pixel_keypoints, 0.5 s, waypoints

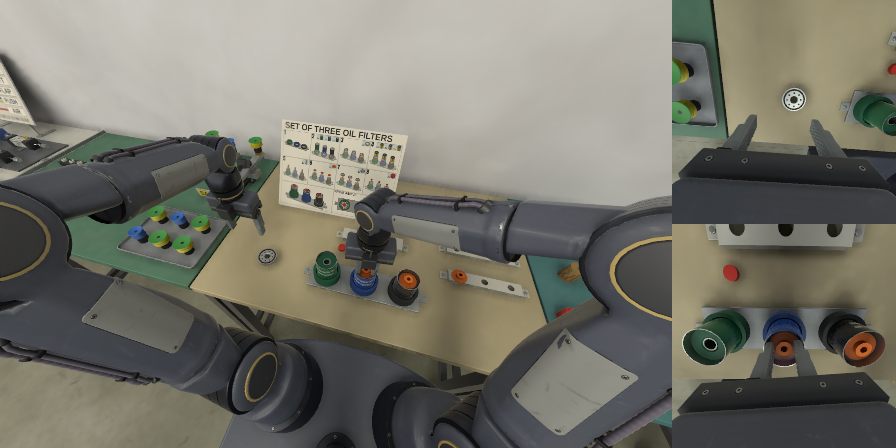R 79 118 589, 0 64 77, 99 12 -10, 28. L -241 9 605, 0 64 77, 97 19 -16, 77. Base. Camera 621, 0 -64 -77

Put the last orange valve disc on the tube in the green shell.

R555507433535549444558554442 L395454499427509500395498500 B500500500
